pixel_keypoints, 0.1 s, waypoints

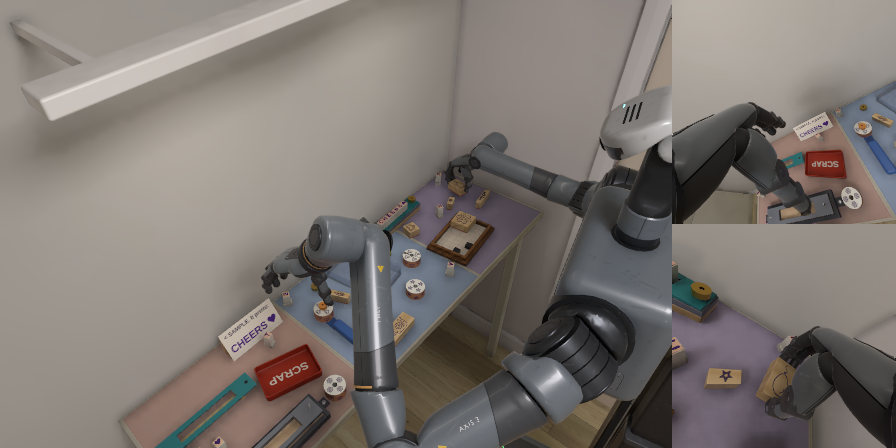R 426 -140 1676, 8 75 66, -57 -50 65, 55, tips 17 10 124, 27 81 125, 6 81 125, -13 40 61. L -65 127 954, 8 75 65, 84 31 -45, 96, tips 17 13 122, 29 -106 123, 6 -107 125, -18 -107 121. Base. Camera 1077, -8 -75 -66

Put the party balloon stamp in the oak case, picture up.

R625391495628441499615430493t501513499i499492499m500494499r500500498 L457529499 B500500500
